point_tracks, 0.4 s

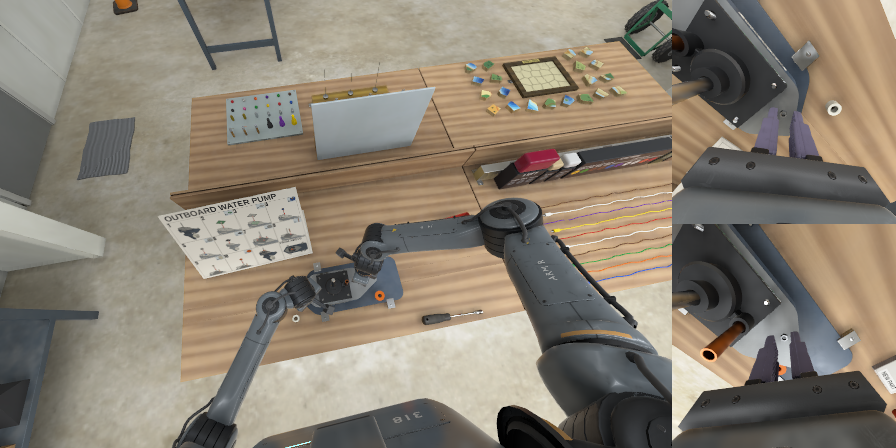R 87 185 875, -3 40 92, 34 -86 38, 20. L -90 252 847, 3 34 94, -66 72 -23, 20. Base. Head -12 69. Camera 967, 0 -36 -93
0: (363.7, 266.5, 0.765)
1: (357.4, 279.6, 0.868)
2: (360.8, 269.1, 0.883)
10: (303.8, 293.0, 0.734)
11: (305.2, 299.7, 0.843)
12: (313.0, 290.8, 0.852)
base: (0.000, 0.000, 0.000)
head: (-0.202, 1.200)

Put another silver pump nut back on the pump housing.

0: (363.7, 266.4, 0.765)
1: (357.4, 279.6, 0.868)
2: (360.8, 269.0, 0.883)
10: (304.5, 293.2, 0.737)
11: (307.5, 300.7, 0.844)
12: (311.7, 289.6, 0.856)
